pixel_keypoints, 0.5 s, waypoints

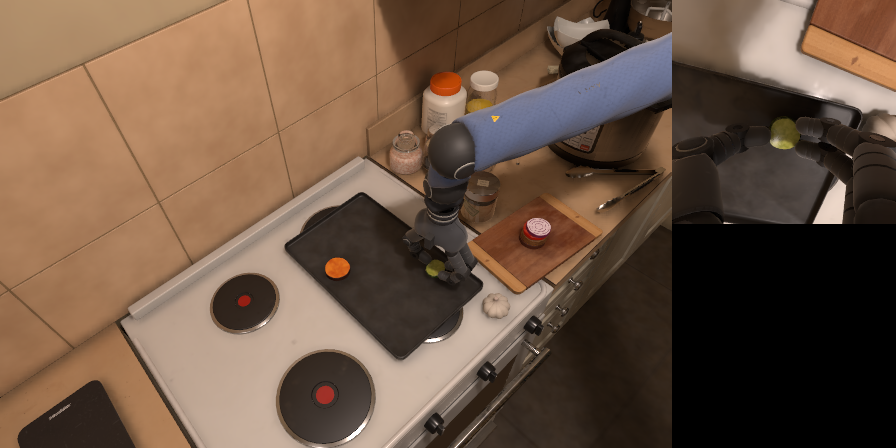R 221 95 1073, 9 64 76, 77 44 -46, 28, tips 0 -27 158, 15 23 160, -15 25 160. Base. Camera 1836, -10 -65 -76

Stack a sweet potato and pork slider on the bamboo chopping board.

R606502487594547487611561490t500501500i500499499m500498499 B500500500
